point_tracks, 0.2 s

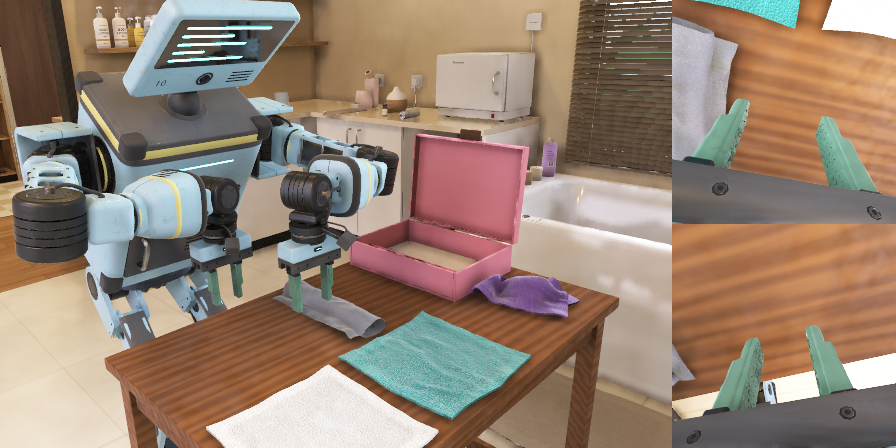R -218 141 1131, 5 94 33, -76 25 -60, 38. L -44 140 1059, 4 95 32, -75 23 -62, 59. Base. Camera 1287, -3 -95 -31
0: (219.1, 237.7, 1.091)
1: (238.6, 289.1, 1.148)
2: (213.2, 298.5, 1.114)
10: (308.1, 237.7, 1.021)
11: (294.7, 304.8, 1.035)
12: (327.4, 291.5, 1.083)
base: (0.000, 0.000, 0.000)

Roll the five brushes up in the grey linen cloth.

0: (219.2, 237.8, 1.091)
1: (238.7, 289.2, 1.148)
2: (213.3, 298.6, 1.114)
10: (314.9, 230.3, 1.061)
11: (300.9, 295.2, 1.073)
12: (333.0, 282.5, 1.124)
